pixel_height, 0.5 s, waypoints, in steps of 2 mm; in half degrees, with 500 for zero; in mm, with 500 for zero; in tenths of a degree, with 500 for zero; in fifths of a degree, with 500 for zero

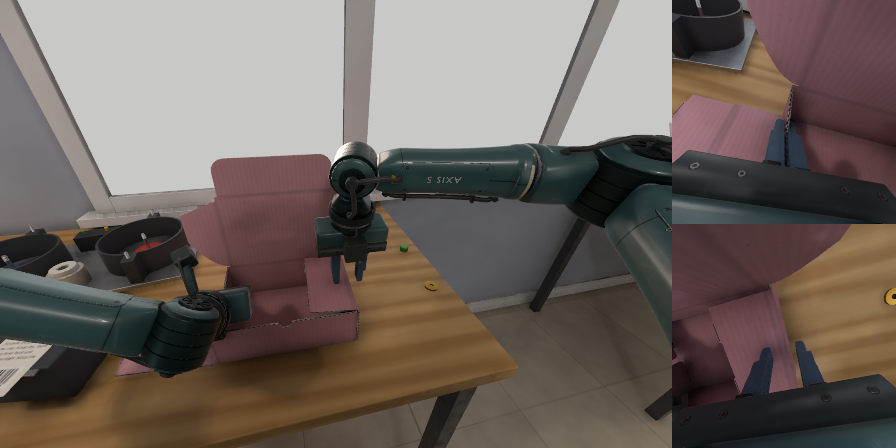R 21 311 353, -2 99 13, 99 0 17, 31. L -207 355 343, -20 56 80, 97 0 24, 2. Base. Head -12 30. Camera 1203, 0 50 87, 100 0 0

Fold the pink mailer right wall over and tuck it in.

R343285431515500503501 L226298419499500500498 B500500500
